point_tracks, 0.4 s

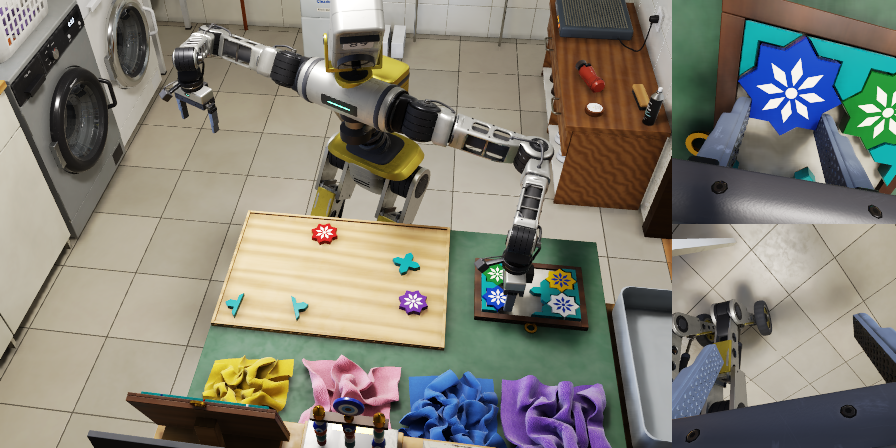R -395 -299 1993, 3 69 72, -81 -40 42, 110. L 430 182 1717, 3 69 72, 15 -72 68, 54. Base. Camera 1413, -3 -69 -72
0: (191.2, 85.5, 1.906)
1: (215.4, 127.7, 1.965)
2: (182.8, 112.5, 2.020)
10: (514.5, 264.7, 1.630)
11: (506.6, 284.3, 1.742)
12: (507.3, 307.7, 1.691)
base: (0.000, 0.000, 0.000)

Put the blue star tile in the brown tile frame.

0: (191.3, 85.4, 1.906)
1: (215.5, 127.6, 1.965)
2: (182.8, 112.5, 2.020)
10: (514.3, 265.8, 1.633)
11: (506.3, 283.2, 1.750)
12: (507.1, 311.2, 1.689)
